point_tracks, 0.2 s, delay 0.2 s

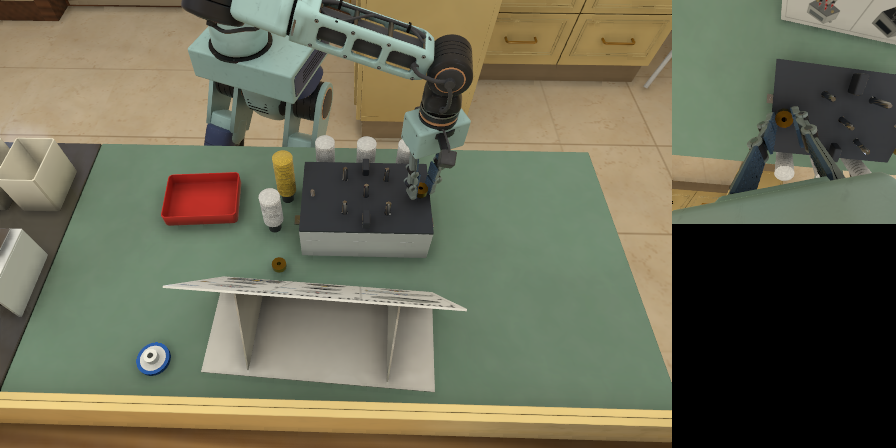R 168 -75 925, 0 56 83, -94 29 -19, 27. Camera 858, 0 -56 -83
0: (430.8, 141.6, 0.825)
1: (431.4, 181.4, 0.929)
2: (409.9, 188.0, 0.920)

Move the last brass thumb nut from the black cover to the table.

0: (430.3, 139.7, 0.823)
1: (428.2, 180.6, 0.926)
2: (412.0, 185.5, 0.919)
